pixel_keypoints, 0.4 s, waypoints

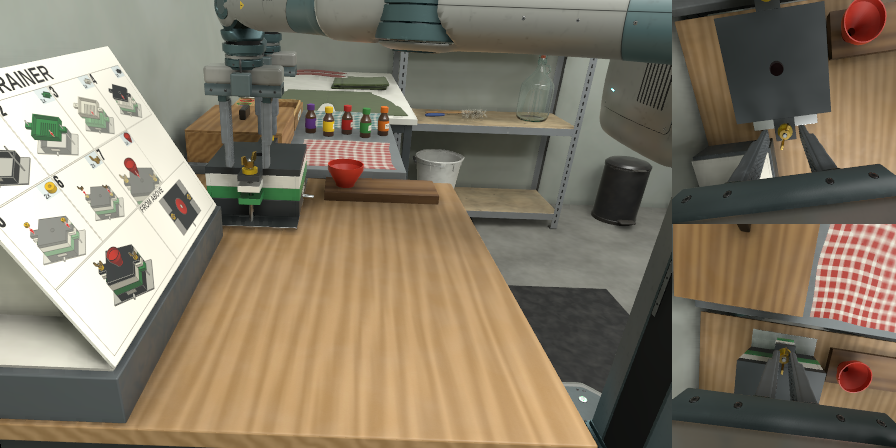R -154 -214 1111, -3 91 42, 100 3 1, 16. L -161 -117 902, -4 91 42, 100 4 1, 54. Base. Camera 406, 3 -91 -42

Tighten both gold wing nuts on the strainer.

R430275501421361474441352527 L409304500424396532399410467 B500500500
